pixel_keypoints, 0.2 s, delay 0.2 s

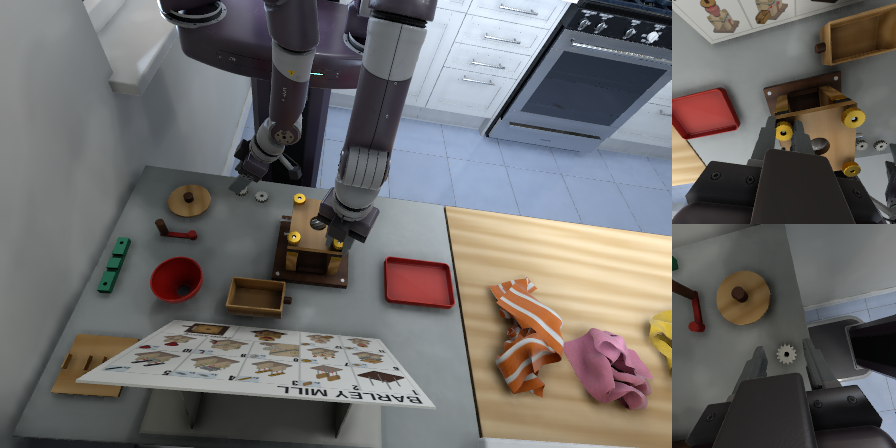R -240 -113 836, -62 39 68, 9 -83 56, 52. L 6 37 673, -15 55 82, -89 -45 13, 24. Base. Camera 716, 15 -55 -83

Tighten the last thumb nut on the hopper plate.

R425391500 L514471503501518507504531500
